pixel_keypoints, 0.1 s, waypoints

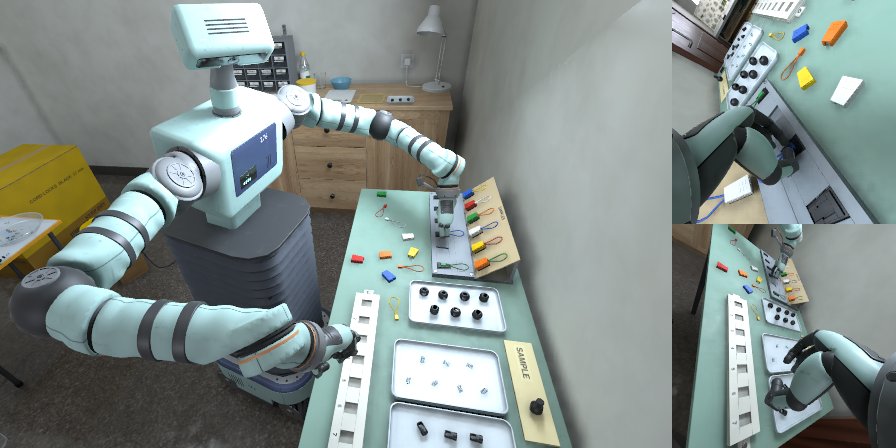R 1 229 561, 7 78 62, 82 -40 41, 15, tips 14 20 91, 14 59 91, 5 36 62. L 316 29 1013, 16 68 72, 12 -74 67, 0, tips 15 -29 91, 16 -46 92, 5 -37 59. Base. Camera 688, -6 -78 -62

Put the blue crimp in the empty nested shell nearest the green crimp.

R494639499490715498509695502t500499500m500500500 L607470501604510500604518499t500499498i501503499m500500502 B500500500
